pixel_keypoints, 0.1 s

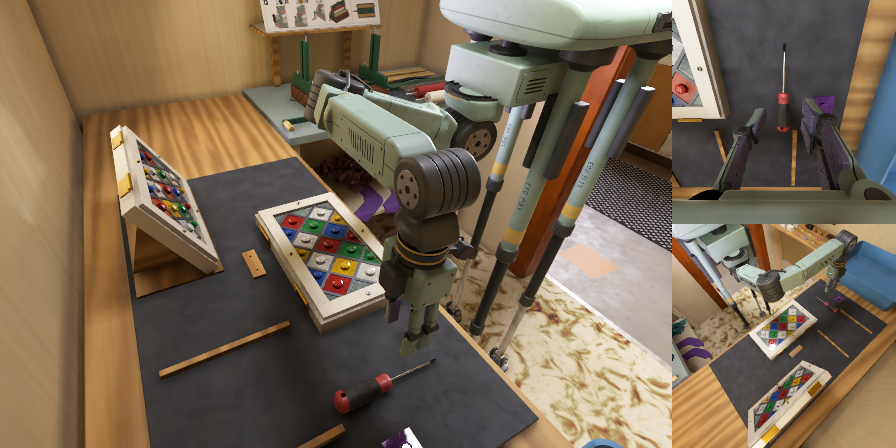R 99 150 552, -3 79 61, 46 56 -69, 46. Base. Camera 622, 3 -79 -61

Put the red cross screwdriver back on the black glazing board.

done
